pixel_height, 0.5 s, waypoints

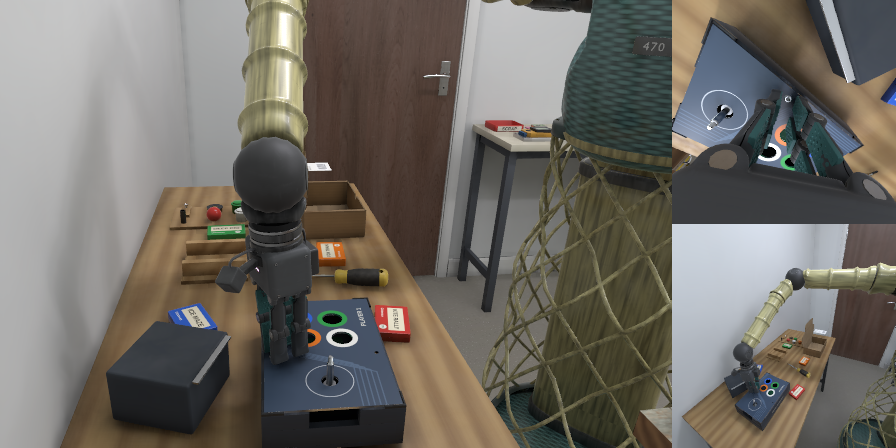R -54 413 591, 6 100 3, -50 0 87, 18. Base. Camera 495, 1 38 92, 100 -3 0

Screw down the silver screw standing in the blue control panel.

R276336082501403500500
